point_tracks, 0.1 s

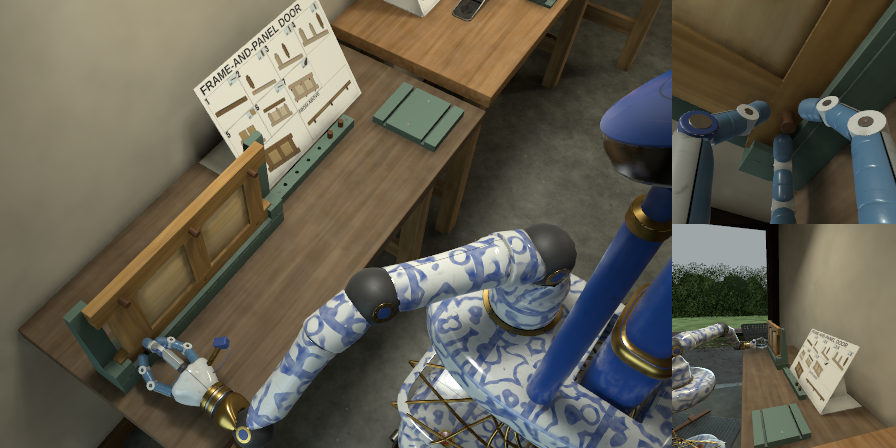R -349 237 1262, -81 -50 32, -2 56 83, 29, tips 0 -22 146, 21 11 146, -20 10 146. Base. Camera 1242, 0 -57 -82
0: (197.8, 384.8, 1.224)
1: (148.1, 343.0, 1.242)
2: (153.6, 353.6, 1.283)
3: (0.000, -0.022, 0.146)
4: (0.021, 0.011, 0.146)
5: (-0.020, 0.010, 0.146)
base: (0.000, 0.000, 0.000)

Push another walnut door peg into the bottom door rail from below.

0: (197.6, 384.4, 1.225)
1: (147.5, 342.0, 1.241)
2: (153.8, 354.0, 1.287)
4: (0.022, 0.016, 0.148)
5: (-0.024, 0.017, 0.149)
